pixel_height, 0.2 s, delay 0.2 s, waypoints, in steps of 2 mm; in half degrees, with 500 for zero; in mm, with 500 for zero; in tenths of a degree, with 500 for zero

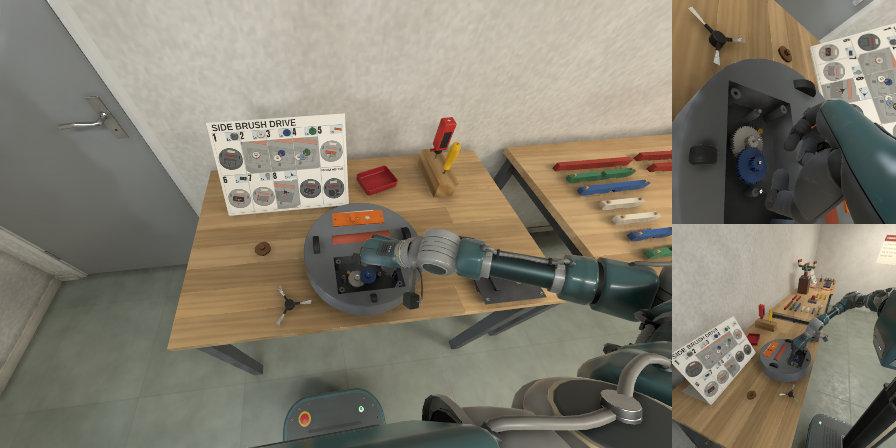R 92 617 311, 0 98 19, -92 -7 38, 12, tips 17 28 106, 17 66 108, 6 43 74, -10 40 66, -21 40 58. Base. Camera 1491, 0 81 59, 100 0 0

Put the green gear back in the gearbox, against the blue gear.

R396252453501501500501t500500500i500500500m500500500r500500500l500499501 B501500500
